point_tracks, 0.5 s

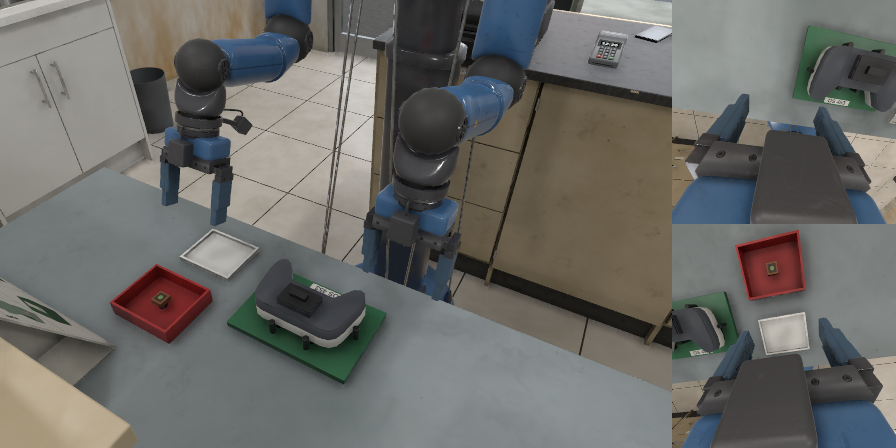R -233 -28 793, -17 91 37, -87 -31 38, 94. L 94 70 674, -7 84 54, -86 -32 39, 94. Base. Camera 1472, 0 -77 -64
0: (197.1, 133.8, 0.748)
1: (219.9, 216.5, 0.772)
2: (167.1, 195.6, 0.815)
10: (416.6, 198.5, 0.609)
11: (366.5, 258.8, 0.696)
12: (441.8, 288.5, 0.652)
base: (0.000, 0.000, 0.000)

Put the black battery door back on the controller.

done
